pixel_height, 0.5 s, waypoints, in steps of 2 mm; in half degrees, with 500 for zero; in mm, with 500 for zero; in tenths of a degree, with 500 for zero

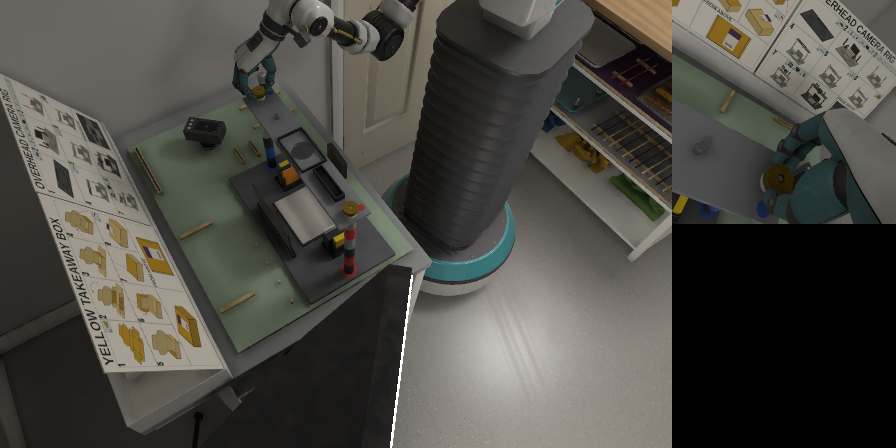R -187 839 887, 0 100 -1, -90 0 -44, 23, tips 15 28 124, 23 65 125, 6 67 125, -10 41 56, -22 41 51. Base. Camera 1948, -1 85 53, 100 1 0

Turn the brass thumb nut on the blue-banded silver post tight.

R258089554501616499485t501511498i499496499m500494498r499501499l501499500
